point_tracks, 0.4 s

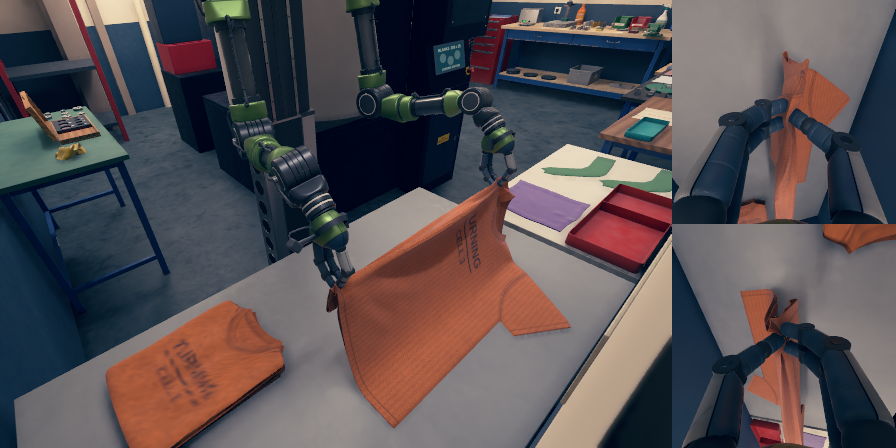R 3 113 707, 16 89 44, -62 -25 74, 0, tips 0 -8 145, 12 5 146, -12 5 146. L 469 -127 1019, 17 89 43, 56 28 -78, 0, tips 0 13 145, 12 -3 146, -12 -5 146. Base. Camera 762, -3 -82 -58
0: (326.4, 226.6, 0.655)
1: (339.7, 280.6, 0.700)
2: (333.6, 276.9, 0.715)
3: (0.000, -0.008, 0.145)
4: (0.012, 0.005, 0.146)
5: (-0.012, 0.005, 0.146)
10: (496.9, 139.0, 0.967)
11: (498.7, 180.3, 1.011)
12: (492.4, 179.0, 1.027)
13: (0.000, 0.013, 0.145)
14: (0.012, -0.003, 0.146)
15: (-0.012, -0.005, 0.146)
base: (0.000, 0.000, 0.000)

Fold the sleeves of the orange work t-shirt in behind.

0: (323.4, 233.3, 0.679)
1: (336.2, 285.8, 0.722)
2: (330.4, 282.3, 0.737)
3: (0.000, 0.021, 0.126)
4: (0.012, -0.017, 0.134)
5: (-0.012, -0.018, 0.133)
10: (490.9, 146.2, 0.989)
11: (493.3, 186.3, 1.032)
12: (487.2, 185.2, 1.047)
13: (0.000, -0.017, 0.127)
14: (0.012, 0.020, 0.133)
15: (-0.012, 0.019, 0.133)
